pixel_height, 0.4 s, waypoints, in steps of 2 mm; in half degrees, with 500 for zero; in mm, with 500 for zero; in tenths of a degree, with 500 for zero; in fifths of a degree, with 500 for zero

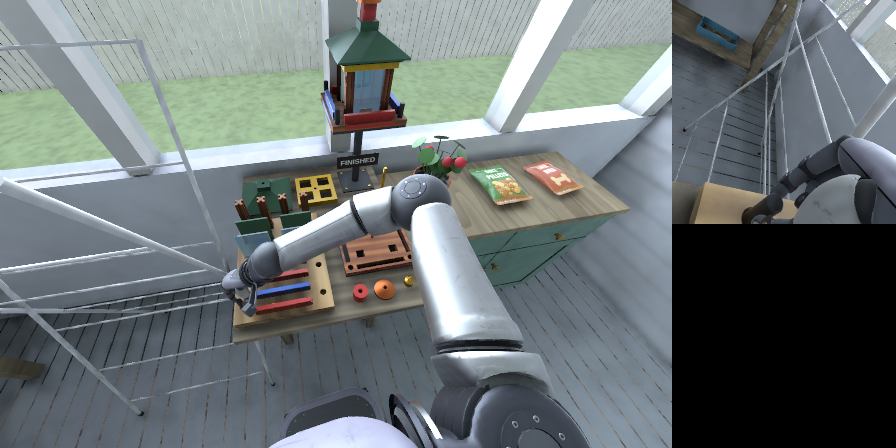R -235 587 233, -7 98 -20, -95 0 32, 7, tips 13 26 105, 13 55 106, 5 36 62, -9 34 56. Base. Head -15 51. Camera 1441, 0 78 63, 100 0 0

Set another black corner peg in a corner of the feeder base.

R239300427500500500493t501506498i501491499m500500499r500500499 B500500500
